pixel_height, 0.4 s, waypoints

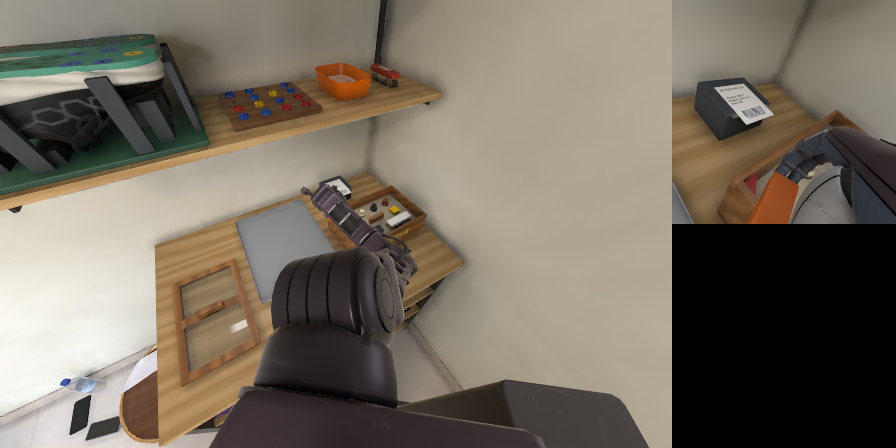R -17 590 580, -20 97 16, 62 0 78, 46, tips 12 8 105, 20 67 105, 5 67 105, -9 36 47, -18 35 42. Base. Head -83 49. Camera 755, 0 75 66, 100 0 0

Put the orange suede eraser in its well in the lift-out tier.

R349214142500535500485t501514499i500493499m500493498r500499500l500500500
